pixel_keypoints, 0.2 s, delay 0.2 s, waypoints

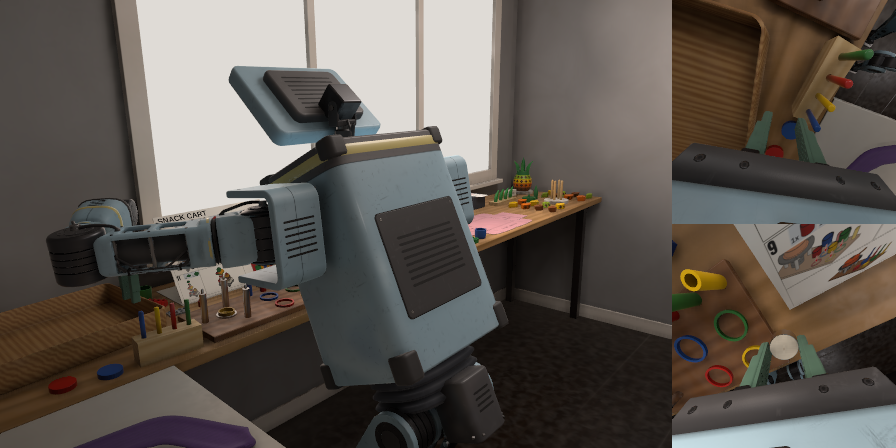R -47 135 1634, 4 97 23, 88 -14 45, 37. L -508 178 1245, 5 97 23, 77 11 -63, 33. Base. Camera 584, -4 -97 -22

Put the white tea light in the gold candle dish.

R457514462452572462465567463 L289536500301609500291602500 B500499500
